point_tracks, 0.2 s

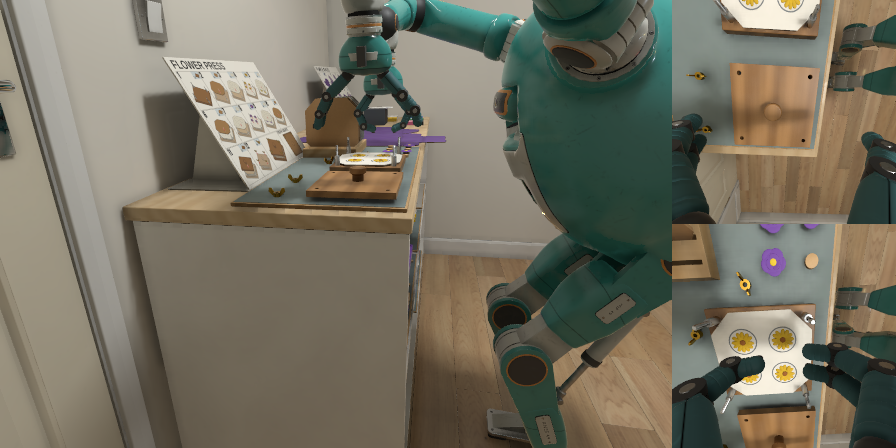R 115 -219 972, 6 94 33, 97 2 -23, 36, tips 0 -27 129, 12 25 130, -12 26 131. L 56 -180 736, 6 91 42, 97 4 -23, 126, tips 0 91 135, 12 -90 136, -12 -90 136. Base. Camera 1016, -4 -94 -34
0: (381.8, 78.3, 0.932)
1: (371.3, 131.8, 0.978)
2: (394.8, 131.0, 0.965)
3: (0.000, -0.027, 0.129)
4: (0.012, 0.025, 0.130)
5: (-0.012, 0.026, 0.131)
10: (363.8, 52.2, 0.686)
11: (406.9, 123.1, 0.720)
12: (327.0, 124.6, 0.753)
13: (0.000, 0.091, 0.135)
14: (0.012, -0.090, 0.136)
15: (-0.012, -0.090, 0.136)
base: (0.000, 0.000, 0.000)

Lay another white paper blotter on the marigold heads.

0: (381.7, 77.3, 0.931)
1: (371.4, 131.0, 0.977)
2: (394.8, 130.1, 0.965)
4: (0.012, 0.026, 0.130)
10: (363.7, 52.0, 0.686)
11: (406.8, 122.9, 0.720)
12: (326.9, 124.5, 0.753)
14: (0.012, -0.089, 0.137)
